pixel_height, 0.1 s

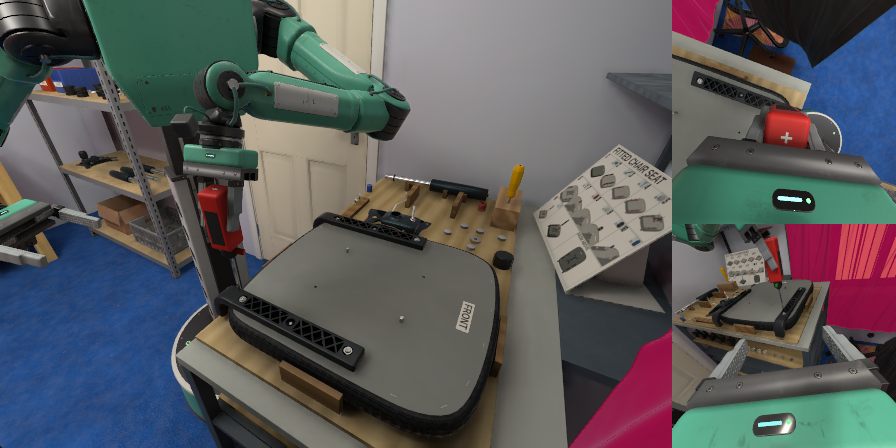R -488 295 454, 96 26 -7, -8 1 -100, 110. L -197 250 436, -10 94 -33, -94 2 34, 42. Base. Camera 523, -1 51 86, 100 1 0

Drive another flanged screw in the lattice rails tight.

R068238228500500500500 L221222269500500500490 B500500500
